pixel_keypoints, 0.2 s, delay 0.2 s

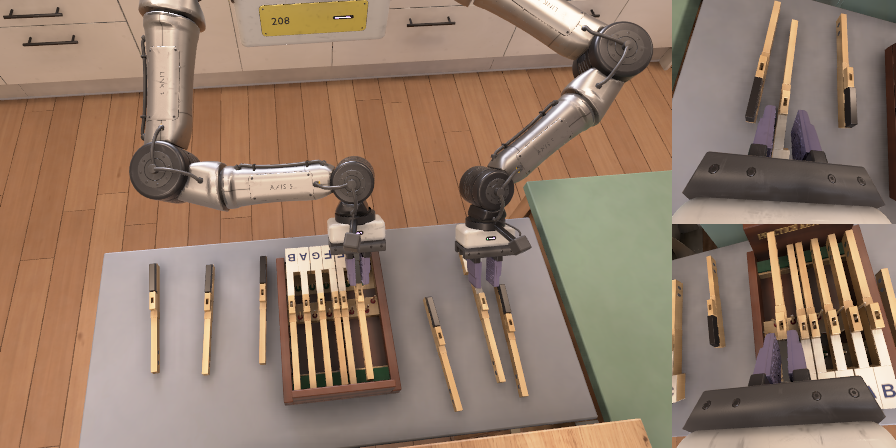R 39 91 835, 6 96 27, -99 8 -7, 12. L 278 102 882, 6 96 26, -99 8 -8, 23. Camera 871, 3 -47 -88

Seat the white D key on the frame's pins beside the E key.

R518482511526577510515579511 L646492508633585507656582507
